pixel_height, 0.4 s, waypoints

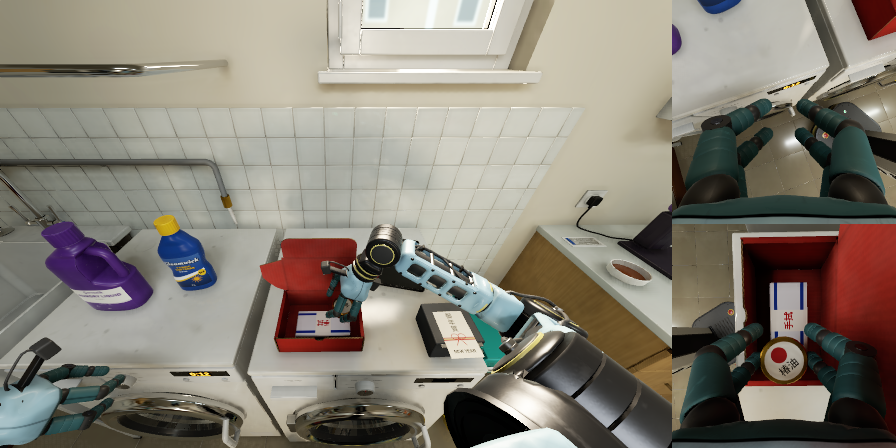R 2 500 325, -42 91 0, -1 0 100, 42, tips 19 -29 131, 19 29 131, -19 32 131, -19 -32 131. L -416 472 140, 17 85 50, 94 0 -33, 25, tips 19 21 131, 19 -21 131, -19 -21 131, -19 21 131. Base. Camera 622, 0 61 80, 100 0 0

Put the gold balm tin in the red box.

R336309086501500500501t500500499i500500500m500467489r500532490 L100387150500500500499t500500500i500500500m500500500r500500500 B500500500
